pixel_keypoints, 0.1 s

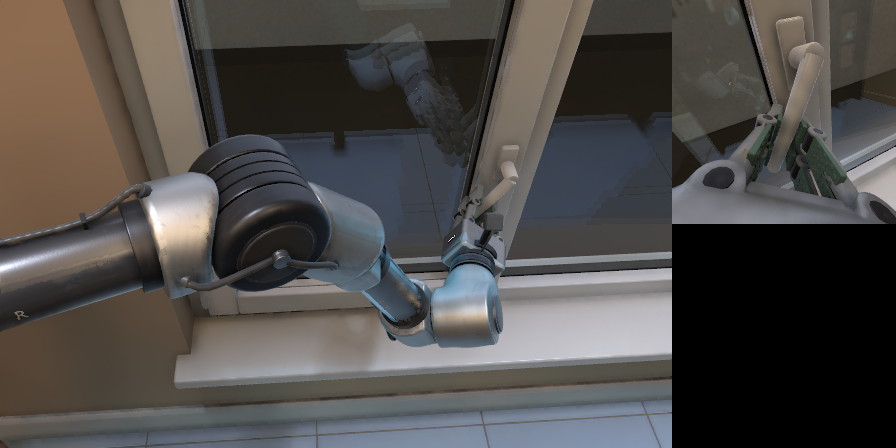R 232 -30 1001, 23 -62 75, 83 52 18, 16. Camera 1434, 0 -66 -75

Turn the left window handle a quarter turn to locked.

R640549514642470510652477505
